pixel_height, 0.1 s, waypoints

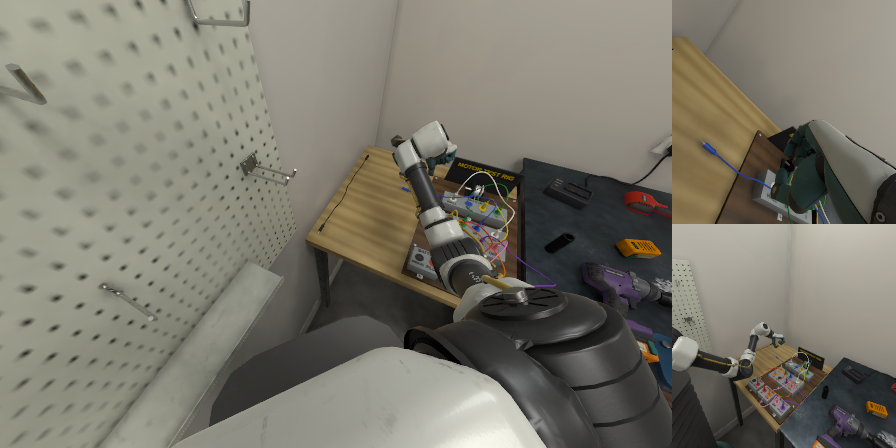R 337 503 605, 30 95 0, 49 -15 86, 10, tips 17 29 106, 17 65 108, 6 43 74, -10 40 66, -21 39 60. Base. Head -22 53. Camera 666, 0 80 59, 100 0 0

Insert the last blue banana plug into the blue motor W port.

R433168158499500501501t500500500i500501500m499500500r500500499l501501500 B501499500 E501497
